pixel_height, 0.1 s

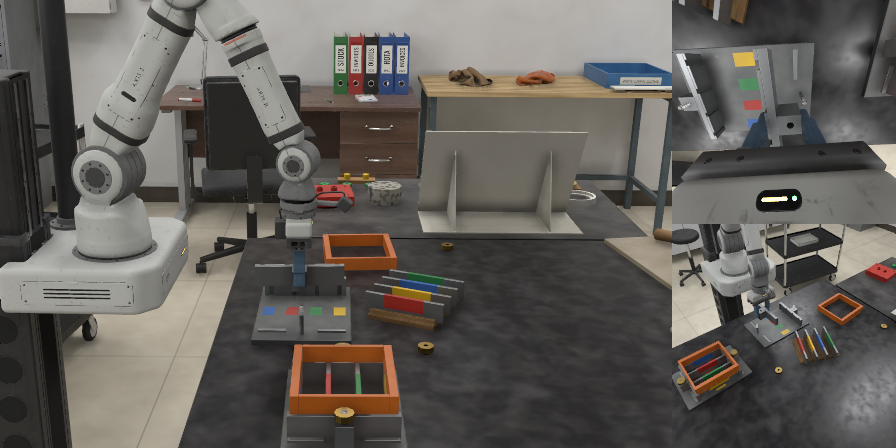R -67 599 1545, 0 100 0, 3 0 -100, 44. Base. Camera 719, 0 31 95, 100 -1 0

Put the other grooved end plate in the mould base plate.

R300283112500505500490 B500500500
